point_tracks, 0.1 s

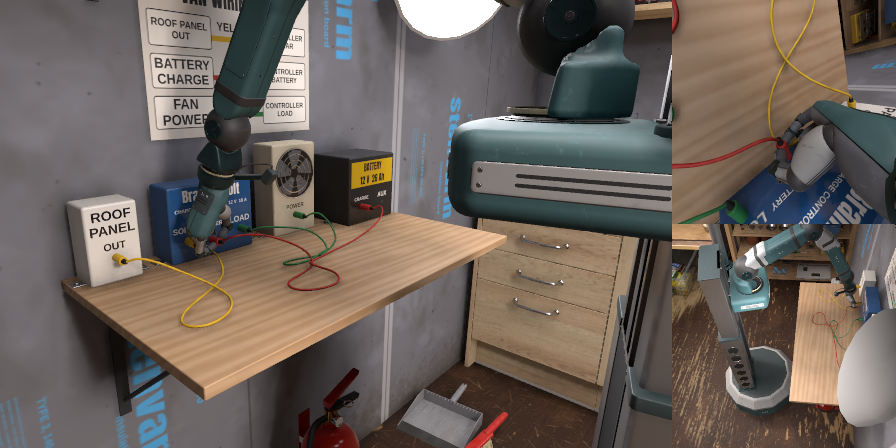R -229 37 905, 0 52 85, -55 71 -44, 3, tips 18 34 106, 19 58 108, 6 44 63. Base. Camera 322, 1 -96 -27
0: (200.7, 207.9, 0.803)
1: (219.9, 237.9, 0.910)
2: (212.1, 246.6, 0.900)
3: (0.018, 0.034, 0.106)
4: (0.019, 0.058, 0.108)
5: (0.006, 0.044, 0.063)
base: (0.000, 0.000, 0.000)

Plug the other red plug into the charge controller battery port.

0: (210.6, 207.1, 0.818)
1: (226.7, 235.3, 0.927)
2: (220.2, 242.9, 0.918)
3: (0.020, 0.052, 0.096)
4: (0.022, 0.040, 0.096)
5: (0.007, 0.045, 0.063)
